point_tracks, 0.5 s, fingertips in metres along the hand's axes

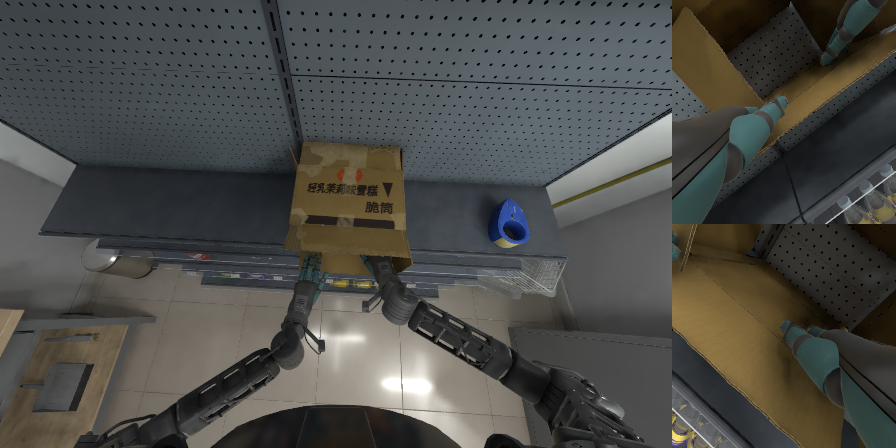R 123 139 772, -2 19 98, -15 -97 18, 30, tips 55 104 74, 27 143 97, 5 153 102, -18 145 98. L -77 205 749, 6 -3 100, -16 99 4, 28, tips 56 -104 74, 26 -141 100, 4 -153 102, -17 -142 101. Base. Head 0 69. Camera 1898, 0 -36 -93
0: (378.3, 263.0, 0.654)
1: (372.2, 270.9, 0.768)
2: (369.5, 256.4, 0.777)
3 thumb: (0.055, 0.104, 0.074)
4 index: (0.027, 0.143, 0.097)
5 middle: (0.005, 0.153, 0.102)
6 ring: (-0.018, 0.145, 0.098)
10: (305.0, 297.6, 0.630)
11: (310.7, 291.6, 0.750)
12: (313.0, 277.4, 0.748)
13 thumb: (0.056, -0.104, 0.074)
14 index: (0.026, -0.141, 0.100)
15 middle: (0.004, -0.153, 0.102)
16 ring: (-0.017, -0.142, 0.101)
base: (0.000, 0.000, 0.000)
head: (0.000, 1.201)

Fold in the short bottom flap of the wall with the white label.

0: (378.4, 263.0, 0.659)
1: (372.3, 271.2, 0.771)
2: (369.9, 257.7, 0.781)
4 index: (0.027, 0.144, 0.096)
5 middle: (0.003, 0.146, 0.110)
6 ring: (-0.017, 0.144, 0.097)
10: (311.3, 285.4, 0.638)
11: (316.0, 281.5, 0.759)
12: (318.3, 267.3, 0.757)
14 index: (0.027, -0.143, 0.098)
15 middle: (0.005, -0.154, 0.102)
16 ring: (-0.018, -0.144, 0.097)
head: (0.001, 1.200)
